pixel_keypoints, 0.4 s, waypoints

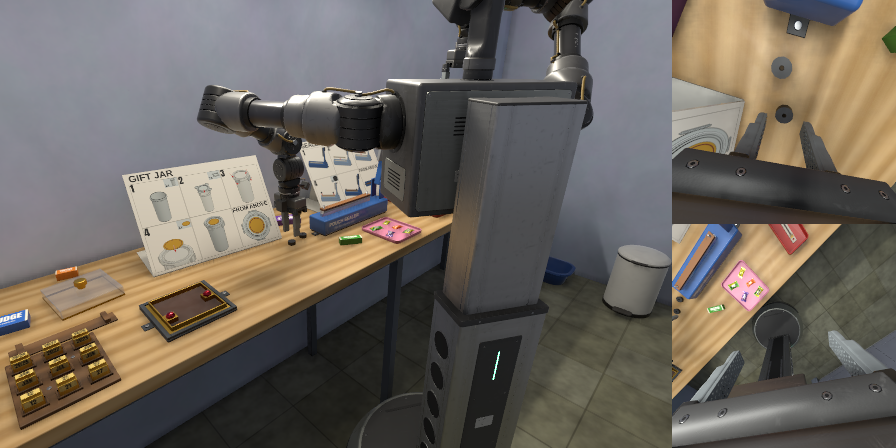R 380 -389 1147, -1 92 39, 97 -9 23, 110. L -147 20 1257, 0 92 39, 70 28 -65, 44. Base. Camera 563, 1 -92 -39

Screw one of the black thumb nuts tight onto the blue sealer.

R630241500 L454473512460527514450520509 B500500500
